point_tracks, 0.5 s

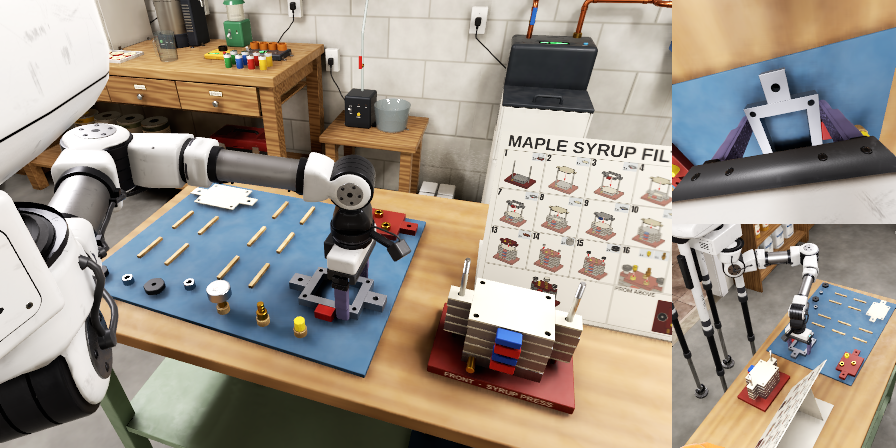R 30 121 771, 3 82 58, -37 54 -75, 90. Base. Camera 567, -3 -82 -57
0: (351.6, 237.6, 0.702)
1: (362.0, 272.4, 0.812)
2: (341.0, 313.8, 0.729)
base: (0.000, 0.000, 0.000)

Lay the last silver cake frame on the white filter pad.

0: (351.6, 179.6, 0.640)
1: (361.8, 227.5, 0.746)
2: (341.4, 262.8, 0.673)
